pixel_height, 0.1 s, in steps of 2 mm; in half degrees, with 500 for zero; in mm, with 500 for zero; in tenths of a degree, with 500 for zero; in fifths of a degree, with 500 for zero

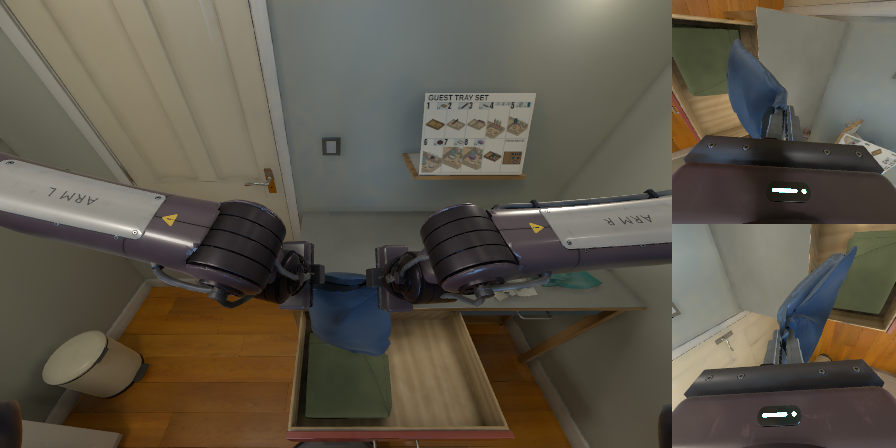R 85 426 279, -18 83 53, 1 54 -84, 6. L -51 413 278, 17 83 54, -1 -54 84, 4. Base. Head 0 43. Camera 1645, 0 68 73, 100 0 0

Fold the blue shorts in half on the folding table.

R372262623509500500501 L309259629509500500501 B500500500
